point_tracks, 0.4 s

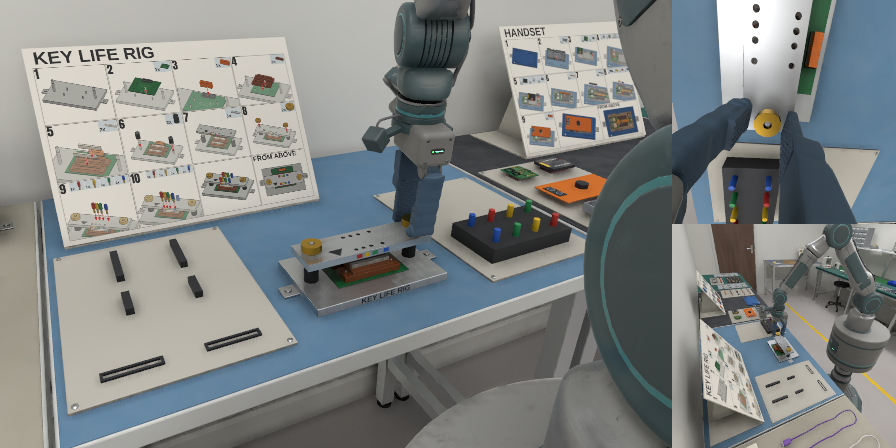R 101 -14 761, -5 85 53, -31 -51 80, 36. Base. Camera 396, 2 -89 -45
0: (415.5, 135.4, 0.698)
1: (413.2, 223.4, 0.738)
2: (397.1, 203.9, 0.783)
base: (0.000, 0.000, 0.000)

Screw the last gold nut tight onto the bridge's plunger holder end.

0: (413.5, 136.3, 0.694)
1: (417.8, 221.2, 0.745)
2: (379.4, 211.7, 0.758)
